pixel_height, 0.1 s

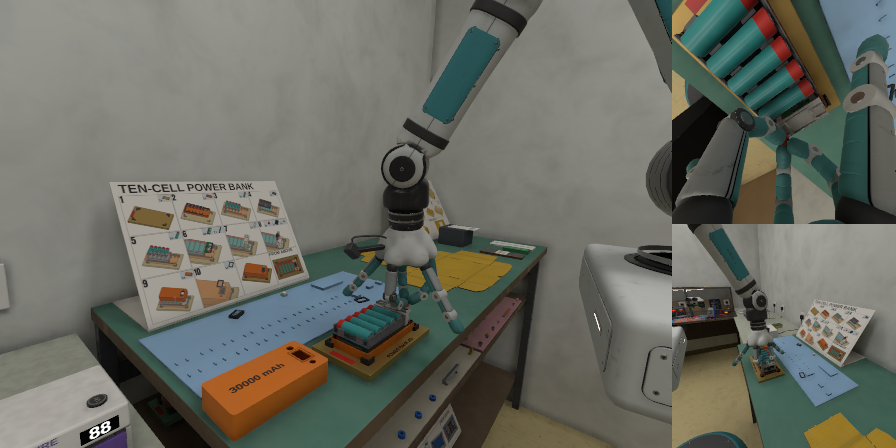R 136 240 574, 9 99 10, 64 -14 76, 7, tips 0 -11 132, 108 -35 134, 7 9 133, -7 9 133, -108 -35 133. Base. Camera 305, 1 16 99, 100 -3 0

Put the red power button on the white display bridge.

R404304063500500499498t500501500i503499498m499500500r501499499l498499498 B500500500
